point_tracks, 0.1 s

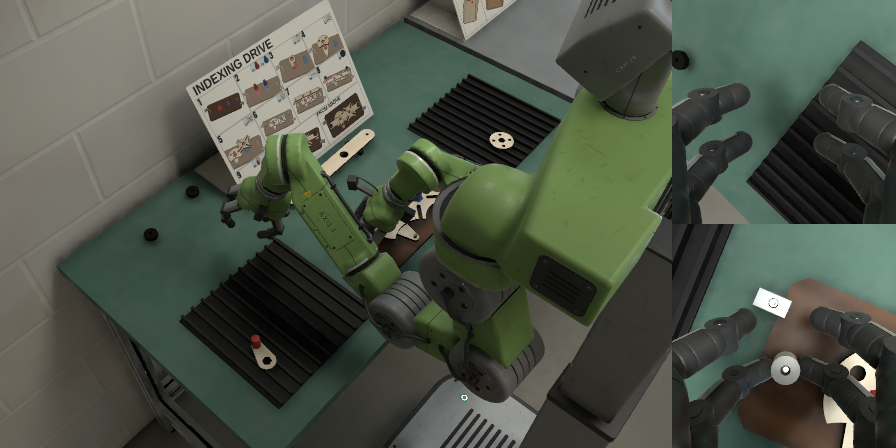R 48 19 1345, -41 47 78, 29 -75 60, 33, tips 18 -25 147, 18 24 147, -18 16 145, -18 -15 145. L -166 -8 1279, -36 38 85, 91 34 23, 43, tips 19 30 147, 18 -30 147, -18 -30 146, -18 30 146. Base. Camera 1114, 0 -63 -78
0: (386.9, 202.9, 1.251)
1: (355.2, 242.4, 1.329)
2: (362.2, 222.5, 1.361)
3: (0.018, -0.025, 0.147)
4: (0.018, 0.024, 0.147)
5: (-0.018, 0.016, 0.145)
6: (-0.018, -0.015, 0.145)
10: (265.3, 192.6, 1.177)
11: (263.9, 224.7, 1.287)
12: (232.7, 213.3, 1.272)
13: (0.019, 0.030, 0.147)
14: (0.018, -0.030, 0.147)
15: (-0.018, -0.030, 0.146)
16: (-0.018, 0.030, 0.146)
base: (0.000, 0.000, 0.000)

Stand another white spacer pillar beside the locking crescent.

0: (386.5, 204.9, 1.255)
1: (355.0, 244.0, 1.333)
2: (361.9, 224.2, 1.364)
3: (0.018, -0.024, 0.146)
5: (-0.018, 0.003, 0.140)
6: (-0.018, -0.002, 0.140)
10: (265.2, 192.7, 1.177)
11: (263.9, 224.7, 1.287)
12: (232.6, 213.3, 1.272)
